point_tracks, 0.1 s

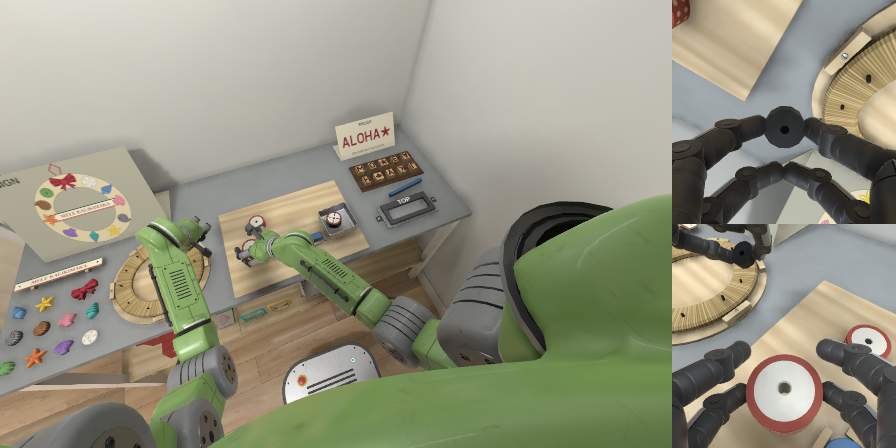R -278 66 798, -72 2 70, 44 -76 47, 47, tips 18 -31 147, 18 31 146, -18 35 147, -18 -35 147. L -448 31 799, -25 -1 97, -62 77 -16, 24, tips 18 20 147, 18 -20 147, -18 -7 143, -18 7 142. Base. Camera 832, 0 -53 -85
0: (267.5, 245.5, 0.714)
1: (241.0, 252.5, 0.782)
2: (253.8, 235.7, 0.813)
3: (0.018, -0.031, 0.147)
4: (0.018, 0.031, 0.146)
5: (-0.018, 0.035, 0.147)
6: (-0.018, -0.035, 0.147)
10: (181.5, 234.6, 0.683)
11: (189.3, 238.1, 0.796)
12: (199.0, 227.4, 0.803)
13: (0.018, 0.020, 0.147)
14: (0.018, -0.020, 0.147)
15: (-0.018, -0.007, 0.143)
16: (-0.018, 0.007, 0.142)
base: (0.000, 0.000, 0.000)

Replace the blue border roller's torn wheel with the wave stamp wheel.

0: (279.1, 234.3, 0.735)
1: (251.5, 244.6, 0.798)
2: (262.0, 227.6, 0.831)
4: (0.018, 0.032, 0.146)
5: (-0.018, 0.027, 0.145)
6: (-0.018, -0.026, 0.145)
10: (181.6, 234.4, 0.684)
11: (191.1, 236.1, 0.797)
12: (197.5, 229.1, 0.802)
13: (0.018, 0.009, 0.143)
14: (0.019, -0.004, 0.141)
15: (-0.018, -0.005, 0.141)
16: (-0.018, 0.004, 0.141)
